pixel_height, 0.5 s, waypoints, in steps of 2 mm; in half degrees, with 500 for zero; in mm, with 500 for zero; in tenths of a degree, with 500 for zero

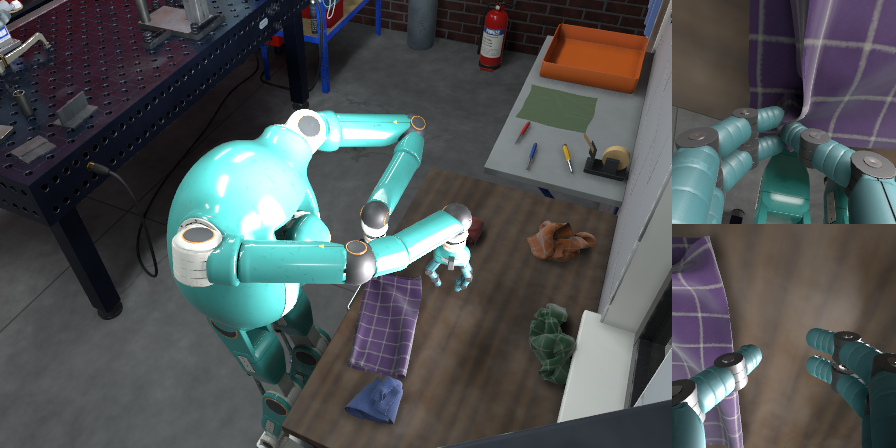R 244 1191 983, 1 100 0, 98 -1 -18, 33, tips 0 -26 146, 12 25 147, -12 25 146. L 56 1267 1085, 0 100 1, -17 1 -99, 0, tips 0 7 142, 12 -7 145, -12 -7 144. Base. Camera 2078, -3 70 71, 100 4 0

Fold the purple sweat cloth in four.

R447281443500500500501t500500500i500500500m500500500 L368271403t500484491i500514494m500513494 B500500500
